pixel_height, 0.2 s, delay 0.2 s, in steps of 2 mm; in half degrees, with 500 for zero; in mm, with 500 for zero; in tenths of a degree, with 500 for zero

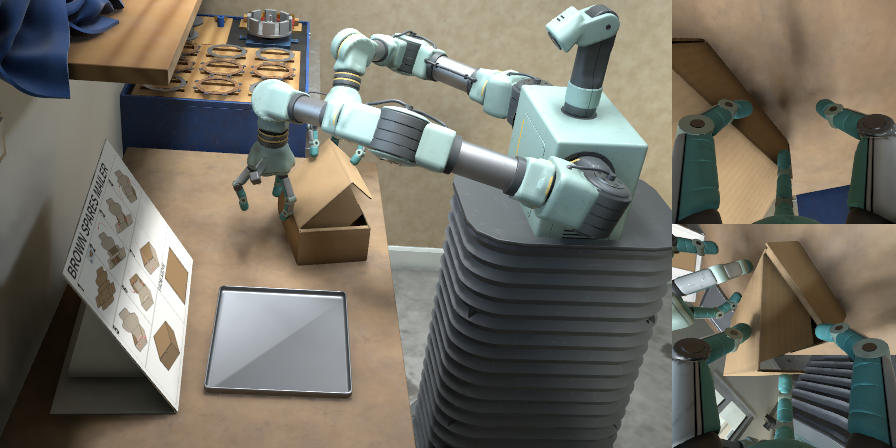R 59 796 1587, -11 81 -58, 84 39 38, 81, tips 0 -49 146, 42 24 147, -40 25 146. L -71 860 1480, -2 100 8, -97 0 -23, 80, tips 0 49 146, 41 -24 146, -42 -24 146. Base. Camera 1787, 4 52 85, 100 -8 0

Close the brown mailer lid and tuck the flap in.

R331171479526532515499t500501500i500500500m500499500 L269205461500500500501t500500500i501500501m500499500 B500500500
